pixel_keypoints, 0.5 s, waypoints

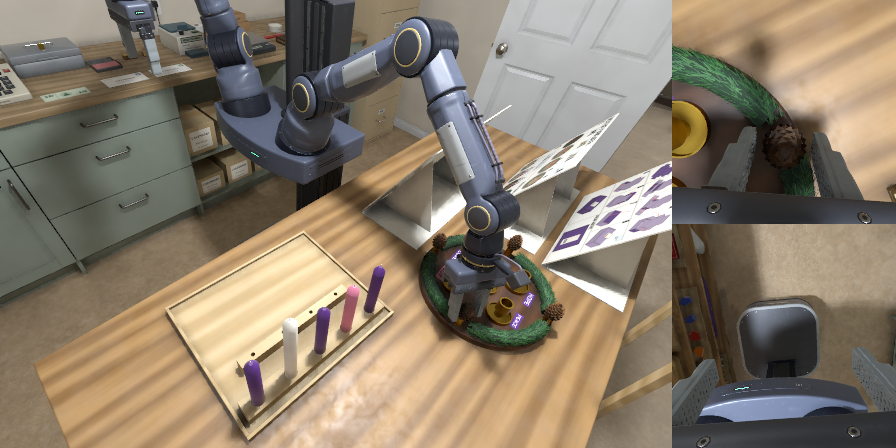R -441 -376 774, -9 71 70, -71 -53 46, 110. L 261 177 682, -2 88 48, -97 11 -23, 45. Base. Camera 643, 9 -71 -69

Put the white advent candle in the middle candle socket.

R290163501321268500296242500 L648525430620610436647602435 B500500500
